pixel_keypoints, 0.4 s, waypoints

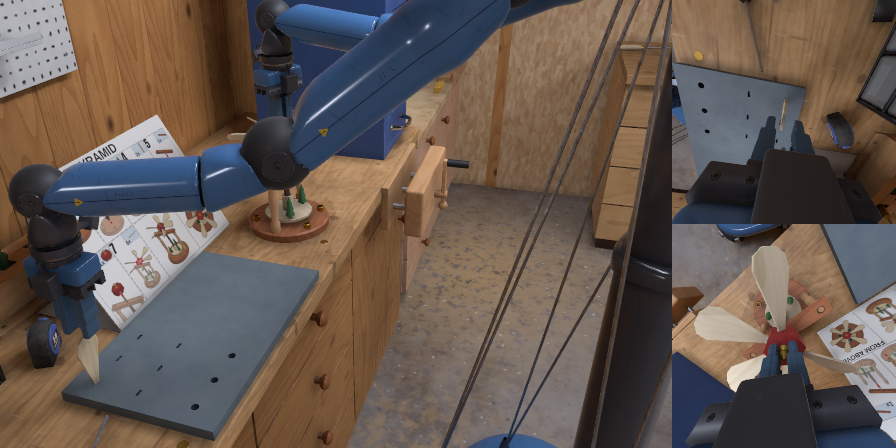R -120 -222 1322, 3 87 49, -70 36 -61, 14. L -385 153 905, 3 87 49, -95 -13 29, 25. Base. Camera 692, -3 -88 -48

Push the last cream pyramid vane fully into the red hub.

R441267500449346497442350504 L230575517238667516261676516 B500500500
